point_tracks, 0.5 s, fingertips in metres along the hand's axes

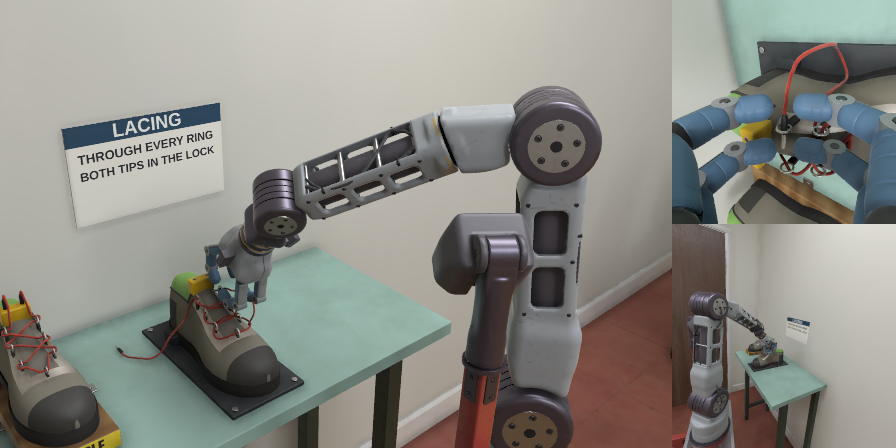R -185 106 1129, -42 54 73, 49 81 -32, 12, tips 18 -14 131, 18 14 131, -18 14 130, -18 -14 130. Base. Camera 697, 2 -91 -41
0: (248.7, 249.5, 1.041)
1: (221.9, 277.2, 1.134)
2: (230.2, 293.3, 1.124)
3 thumb: (0.018, -0.014, 0.131)
4 index: (0.018, 0.014, 0.131)
5 middle: (-0.018, 0.014, 0.130)
6 ring: (-0.018, -0.014, 0.130)
base: (0.000, 0.000, 0.000)

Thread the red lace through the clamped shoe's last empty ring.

0: (245.1, 251.6, 1.034)
1: (221.3, 276.4, 1.131)
2: (229.4, 292.9, 1.122)
5 middle: (-0.018, 0.015, 0.131)
